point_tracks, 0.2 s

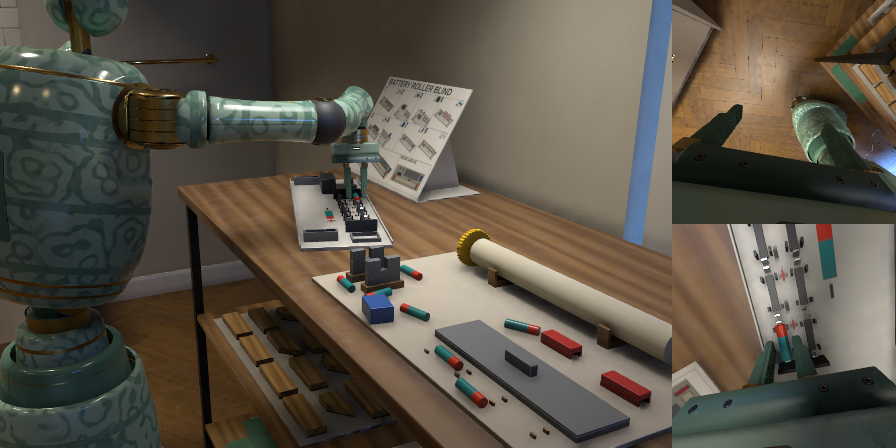R 49 -74 1627, 3 100 9, -99 4 -9, 24. L -677 -231 1819, 1 95 30, 81 17 -56, 110. Base. Camera 442, -1 -95 -30
0: (353.8, 142.1, 1.616)
1: (364.3, 191.9, 1.630)
2: (346.0, 192.5, 1.625)
10: (78.1, 92.1, 1.784)
11: (98.2, 139.6, 1.783)
12: (69.3, 134.9, 1.856)
base: (0.000, 0.000, 0.000)

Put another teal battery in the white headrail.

0: (354.0, 136.1, 1.609)
1: (364.6, 186.2, 1.622)
2: (346.2, 186.8, 1.618)
